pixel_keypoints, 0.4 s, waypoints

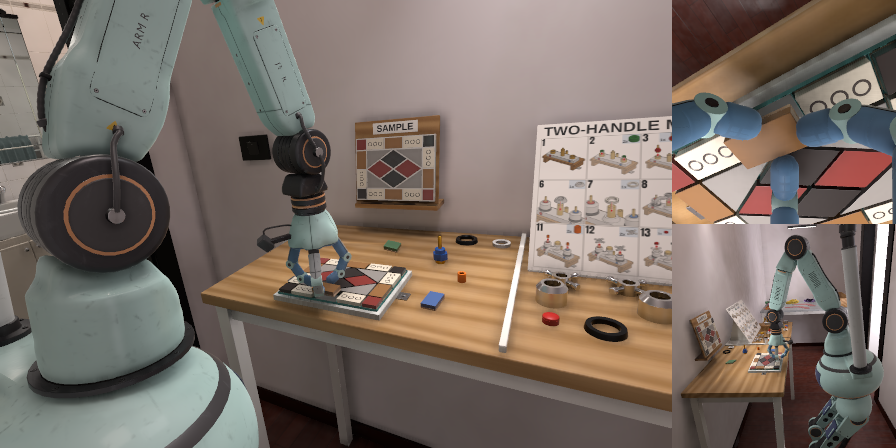R -29 118 686, 11 94 31, -2 -31 95, 26, tips 0 -23 133, 15 8 131, -19 12 133. Base. Camera 348, -11 -95 -30

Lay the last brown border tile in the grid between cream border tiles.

R476505503485602513485589494t500504498i498499499m505492495 B500500500
